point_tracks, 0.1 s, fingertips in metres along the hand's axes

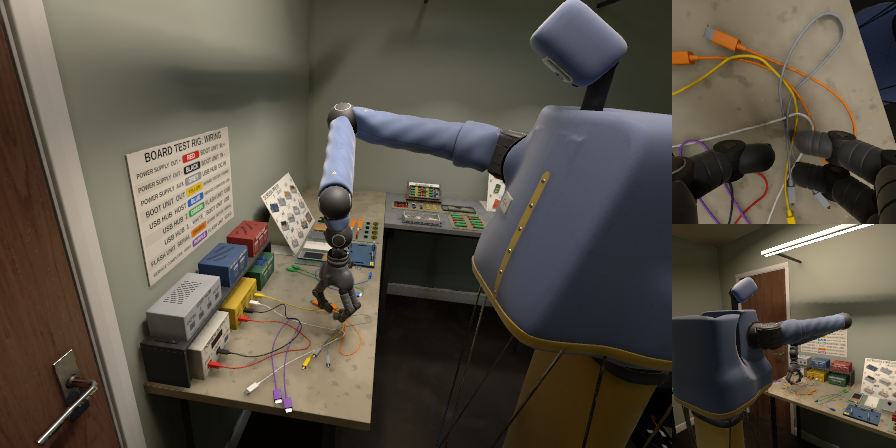R -6 273 1069, -5 92 39, 80 27 -53, 15, tips 0 -19 159, 15 18 160, -15 18 160. Base. Camera 739, 5 -92 -38
0: (335.1, 278.9, 1.022)
1: (328.6, 310.5, 1.078)
2: (337.7, 315.2, 1.059)
3 thumb: (0.000, -0.019, 0.159)
4 index: (0.015, 0.018, 0.160)
5 middle: (-0.015, 0.018, 0.160)
base: (0.000, 0.000, 0.000)

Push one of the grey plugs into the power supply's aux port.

0: (330.5, 285.9, 1.002)
1: (324.0, 317.9, 1.057)
2: (333.4, 322.6, 1.039)
3 thumb: (0.000, -0.020, 0.159)
